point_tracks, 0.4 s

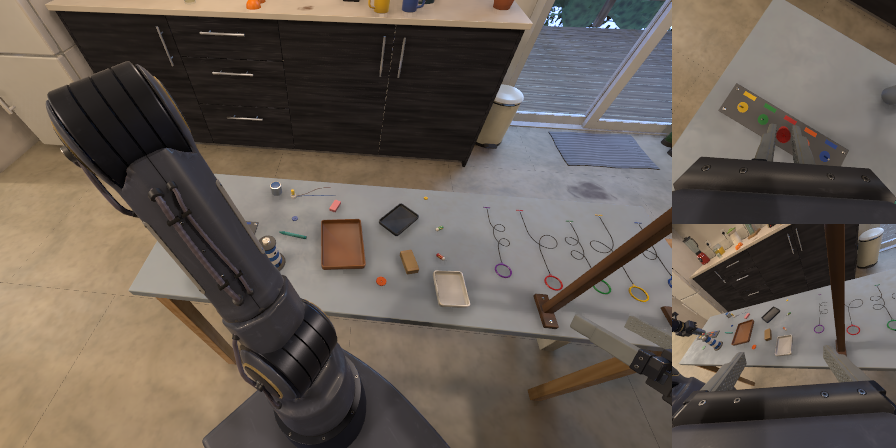R 385 142 419, -28 -30 91, 94 12 33, 110. L -331 -15 796, -13 28 95, 94 -27 21, 21. Camera 1420, 0 -62 -78
0: (741.2, 396.5, 0.309)
1: (579.8, 324.7, 0.397)
2: (639.1, 325.3, 0.440)
10: (196.4, 201.8, 0.682)
11: (218.1, 215.3, 0.801)
12: (202.4, 219.4, 0.792)

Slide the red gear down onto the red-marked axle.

0: (741.3, 396.8, 0.309)
1: (579.8, 324.9, 0.397)
2: (639.1, 325.4, 0.440)
10: (197.2, 202.2, 0.686)
11: (214.7, 216.5, 0.803)
12: (207.0, 218.4, 0.799)
